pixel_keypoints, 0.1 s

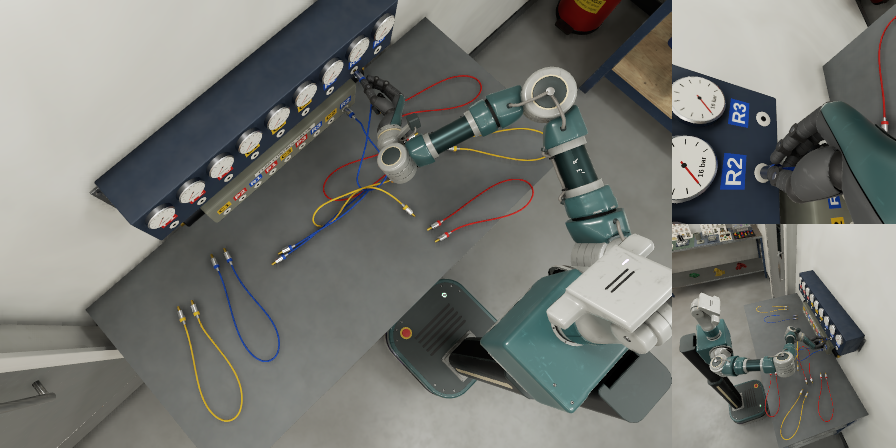R 76 -331 1096, -68 -71 17, 67 -51 54, 1, tips 17 37 124, 21 54 125, 4 52 122, -10 40 66, -21 39 59. Base. Camera 1322, 0 -22 -97

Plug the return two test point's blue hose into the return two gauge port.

R563333500525283501529280497t497506498i500500501m503507505r500500500l500500500
